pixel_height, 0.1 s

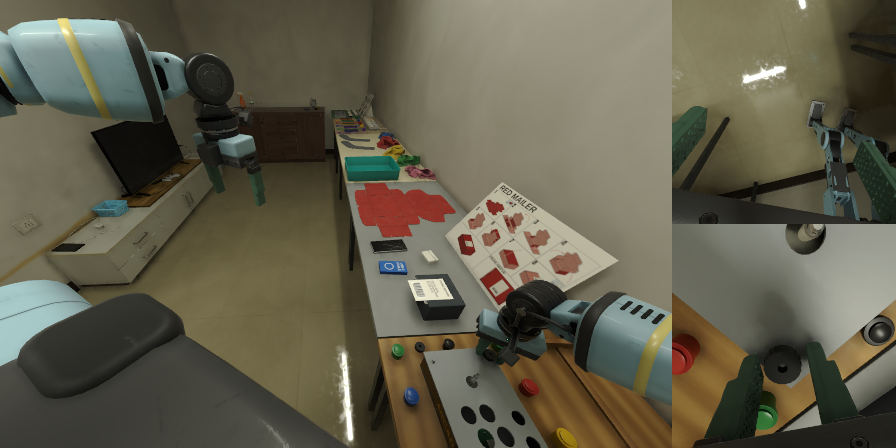R 375 577 252, -1 100 0, -88 -1 48, 34. L -212 234 433, 0 100 0, 89 0 -45, 110. Base. Camera 647, 0 59 81, 100 0 0

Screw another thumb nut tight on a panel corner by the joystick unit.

R489353070500522500486 L238192413 B500500500
